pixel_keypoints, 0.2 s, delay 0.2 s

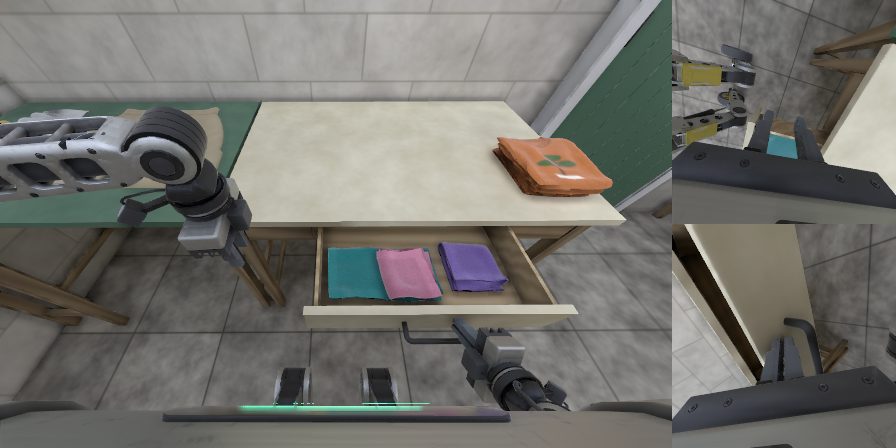R 264 219 479, -7 -23 97, -8 97 23, 4. L -173 48 398, 0 62 79, -8 -78 61, 30. Base. Head 0 52. Camera 1239, 0 -62 -79

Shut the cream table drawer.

R651671591615604568612621570 L372470502 B500500500
